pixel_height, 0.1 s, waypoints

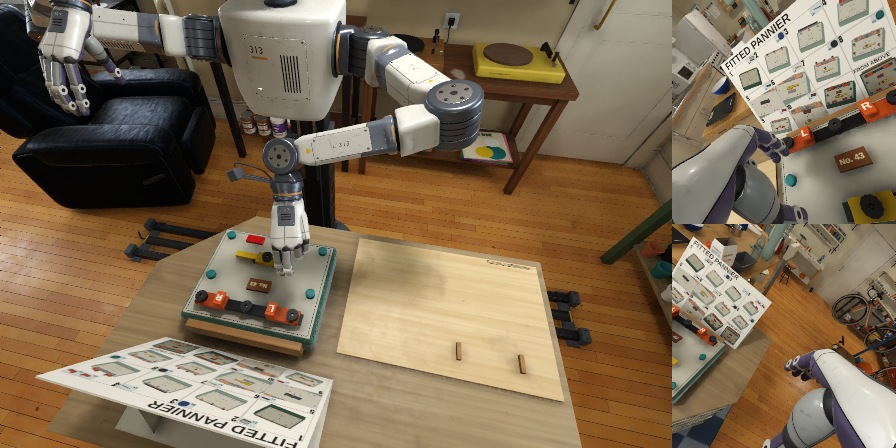R -468 321 592, 0 100 0, -21 0 -98, 96, tips 15 -12 123, 21 106 124, 4 106 125, -13 107 122, -28 104 102. L -113 590 382, 0 100 0, -4 0 100, 65, tips 15 -6 125, 24 -87 127, 6 -86 126, -10 -40 66, -22 -39 60. Base. Camera 772, 0 78 62, 100 1 0

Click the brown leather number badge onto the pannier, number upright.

R101093450500500500500 L309245200501487500531t500519498i500481498m500480499r500499500l500500500 B500501500
